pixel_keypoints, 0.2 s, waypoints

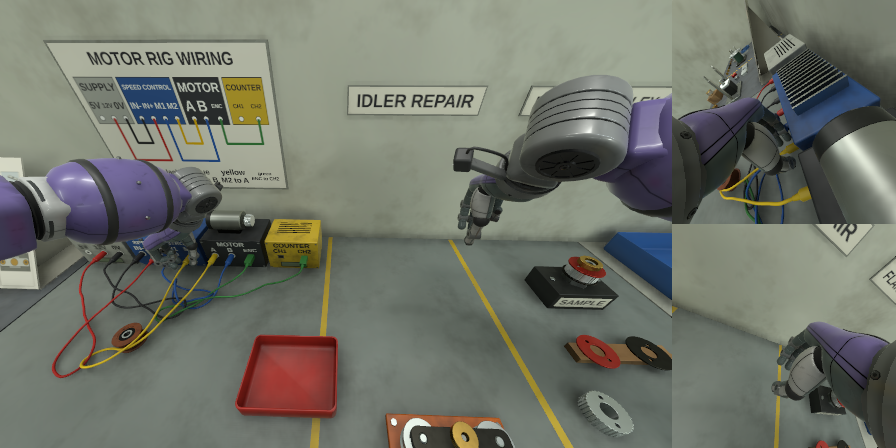R 239 12 408, 0 81 59, 33 -56 76, 26, tips 15 26 124, 23 67 125, 6 67 125, -10 40 66. L -366 90 546, 0 80 60, 100 -2 3, 25, tips 15 -26 125, 23 -67 126, 6 -67 125, -10 -40 66. Base. Camera 445, 0 -80 -59

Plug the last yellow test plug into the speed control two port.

R658413500632519505629498495t500500500i500500500m500501500r500500500 L316483451349547457333547458t500500500i500499500m500500500r500500500
